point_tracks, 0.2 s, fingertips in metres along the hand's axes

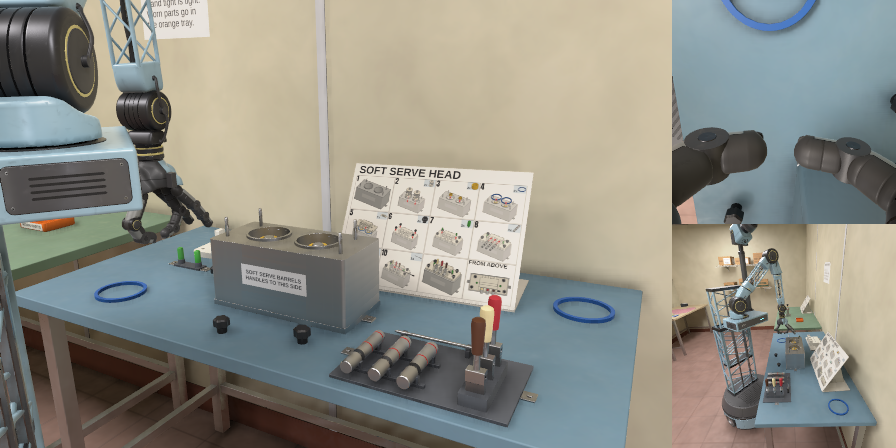R -388 33 1222, 3 96 27, 50 -25 83, 17, tips 0 -24 157, 30 122 159, 0 17 158, -30 122 159. Base. Camera 486, -3 -96 -26
0: (152.2, 184.3, 1.190)
1: (152.1, 240.2, 1.206)
2: (165.0, 235.7, 1.237)
3 thumb: (0.000, -0.024, 0.157)
4 index: (0.030, 0.122, 0.159)
5 middle: (0.000, 0.017, 0.158)
6 ring: (-0.030, 0.122, 0.159)
base: (0.000, 0.000, 0.000)

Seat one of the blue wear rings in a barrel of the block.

0: (140.0, 192.1, 1.194)
1: (139.8, 247.7, 1.210)
2: (153.3, 242.8, 1.242)
3 thumb: (0.000, -0.022, 0.158)
4 index: (0.030, 0.124, 0.157)
5 middle: (0.000, 0.020, 0.160)
6 ring: (-0.030, 0.124, 0.157)
